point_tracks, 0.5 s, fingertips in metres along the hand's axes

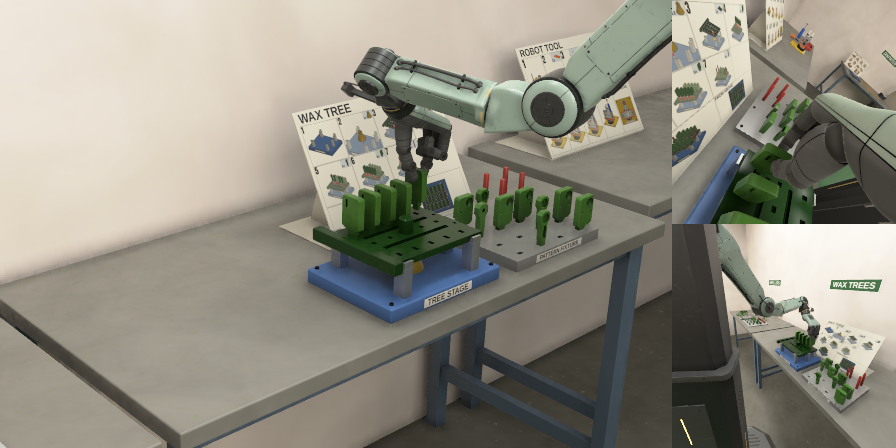R 163 -103 2092, 2 91 41, 77 -28 57, 2, tips 20 41 148, 22 70 150, 8 54 76, -14 52 67. Base. Camera 863, 2 -92 -38
0: (419.0, 111.7, 2.043)
1: (414.2, 171.7, 2.086)
2: (422.3, 168.9, 2.099)
3 thumb: (0.020, 0.041, 0.148)
4 index: (0.022, 0.070, 0.150)
5 middle: (0.008, 0.054, 0.076)
6 ring: (-0.014, 0.052, 0.067)
base: (0.000, 0.000, 0.000)

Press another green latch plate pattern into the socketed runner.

0: (420.0, 115.5, 2.045)
1: (414.4, 175.0, 2.090)
2: (422.0, 172.5, 2.101)
3 thumb: (0.021, 0.050, 0.146)
4 index: (0.023, 0.061, 0.148)
5 middle: (0.008, 0.053, 0.077)
